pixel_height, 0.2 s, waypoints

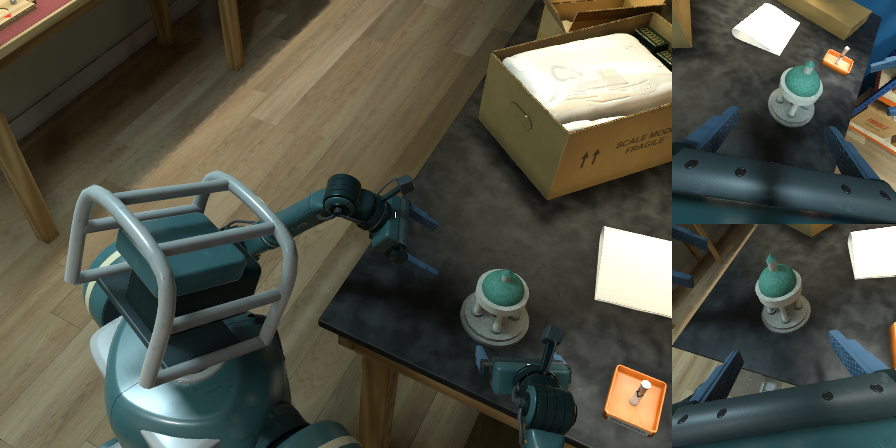R 302 1002 595, 4 62 78, 100 0 -6, 110. L 175 976 812, 80 59 -9, -11 0 -99, 110. Base. Camera 1141, 0 75 67, 100 0 0

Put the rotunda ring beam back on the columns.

done
